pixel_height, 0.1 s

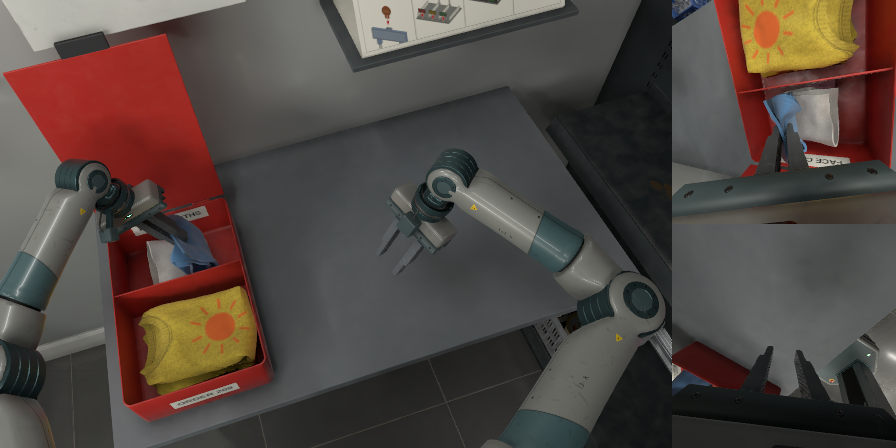R 55 980 556, -37 92 -8, 61 18 -77, 40. L -389 985 626, 35 93 11, -89 37 -28, 10. Base. Camera 1126, -5 83 55, 100 6 0

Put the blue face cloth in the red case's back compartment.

R390258146 L175241126501500496496 B500500500
